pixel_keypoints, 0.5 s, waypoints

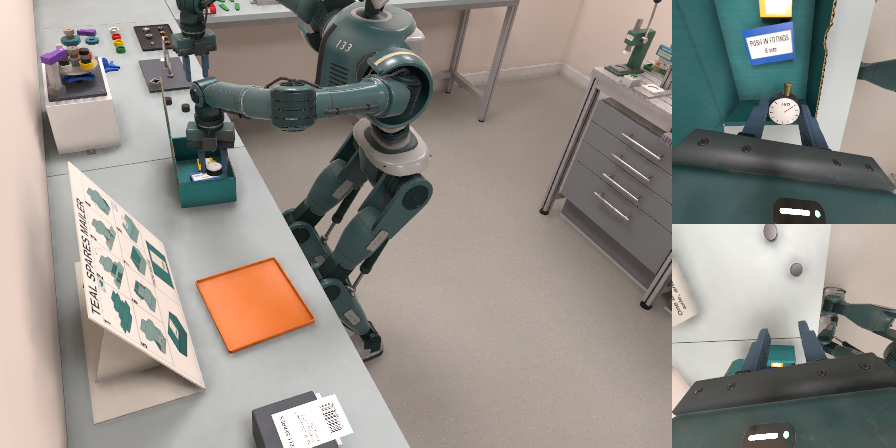R -398 -426 1606, -8 76 64, 83 -30 47, 40. L -309 -142 1421, -6 77 63, 100 0 9, 40. Base. Camera 915, 8 -76 -64

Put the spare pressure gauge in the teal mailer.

R358216500 L374386533388444531368444531
